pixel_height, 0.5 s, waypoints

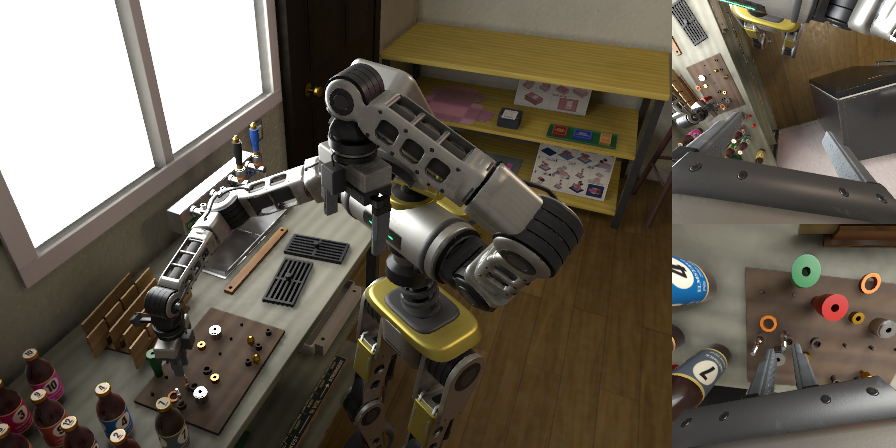R -380 1022 831, 0 100 0, 6 0 100, 22. L 20 481 651, 0 100 0, 57 0 -82, 110. Base. Camera 1124, -1 59 81, 100 1 0

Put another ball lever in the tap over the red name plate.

R184376062499501501500 B500500500
